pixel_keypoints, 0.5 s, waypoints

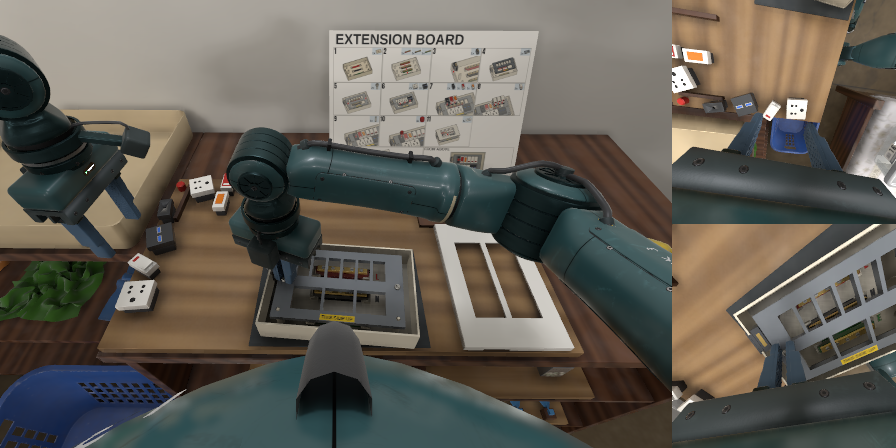R -78 75 504, 0 66 75, 93 28 -25, 8. L -298 7 447, 0 66 75, -10 74 -66, 58. Base. Head 0 49. Camera 505, 0 -66 -75

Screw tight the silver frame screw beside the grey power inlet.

R438494500444567501454575499 L227400500 B500500500 E500500
